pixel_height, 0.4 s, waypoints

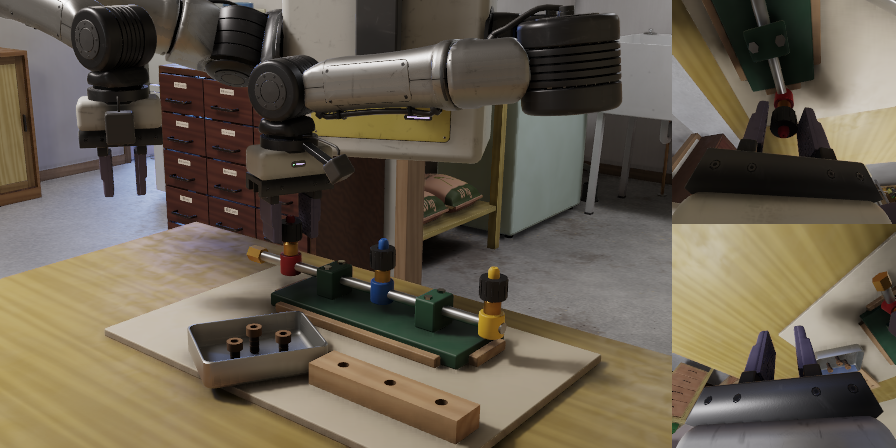R -256 262 1021, 0 100 0, 97 0 22, 26. L -56 321 1030, 0 100 0, -90 0 -44, 37. Base. Camera 417, 0 29 96, 100 0 0

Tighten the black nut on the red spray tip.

R124181156500500501500 L290227096500500500463 B500500500
